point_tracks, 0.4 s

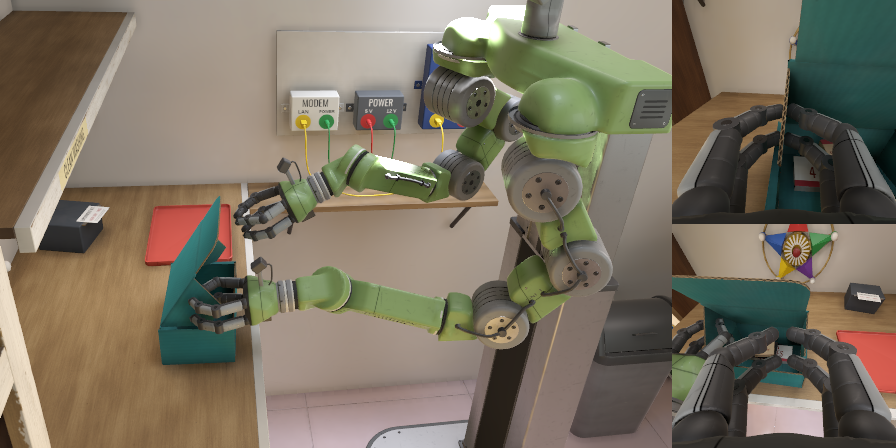R -181 0 1277, -90 44 -2, -26 -50 83, 7, tips 18 -13 145, 18 10 145, -18 11 145, -18 -11 145. L -254 151 1162, -99 11 -11, -16 -52 84, 0, tips 18 9 144, 18 -6 142, -18 -8 144, -18 6 141. Base. Camera 851, 5 -86 -50
0: (297.9, 196.5, 1.280)
1: (244.7, 226.5, 1.266)
2: (242.7, 219.6, 1.289)
3: (0.018, -0.013, 0.145)
4: (0.018, 0.010, 0.145)
5: (-0.018, 0.011, 0.145)
6: (-0.018, -0.011, 0.145)
10: (260.7, 298.2, 1.175)
11: (194.4, 303.0, 1.170)
12: (194.1, 310.0, 1.153)
13: (0.018, 0.009, 0.144)
14: (0.018, -0.006, 0.142)
15: (-0.018, -0.008, 0.144)
16: (-0.018, 0.006, 0.141)
base: (0.000, 0.000, 0.000)

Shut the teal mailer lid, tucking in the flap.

0: (288.4, 164.8, 1.205)
1: (243.6, 211.6, 1.202)
2: (239.7, 203.0, 1.230)
3: (0.019, -0.015, 0.146)
4: (0.018, 0.015, 0.146)
5: (-0.018, 0.015, 0.146)
6: (-0.018, -0.015, 0.146)
10: (260.6, 298.9, 1.176)
11: (194.3, 303.7, 1.170)
12: (194.0, 310.6, 1.153)
13: (0.018, 0.008, 0.144)
14: (0.018, 0.012, 0.130)
15: (-0.018, -0.001, 0.142)
16: (-0.018, -0.011, 0.131)
